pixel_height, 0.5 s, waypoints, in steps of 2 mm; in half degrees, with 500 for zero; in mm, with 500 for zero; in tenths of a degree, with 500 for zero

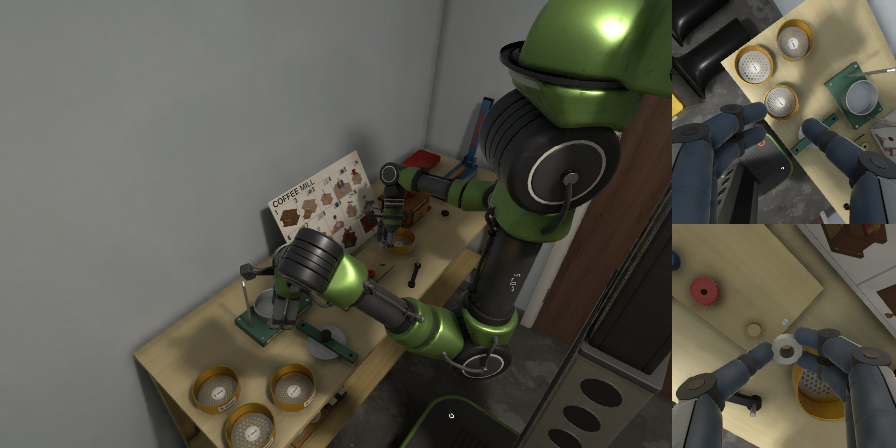R 153 888 1018, -14 99 8, -12 -10 99, 17, tips 0 -17 145, 12 17 146, -12 17 146. L -115 609 505, -29 95 6, -15 -10 98, 30, tips 0 24 146, 12 -23 147, -12 -23 147. Base. Camera 1765, 0 62 78, 100 1 0

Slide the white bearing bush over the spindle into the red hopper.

R390217466503566520485t500508497i500492498m500492497 L277309578500500500501t500500500i500500500m500500500 B500500500
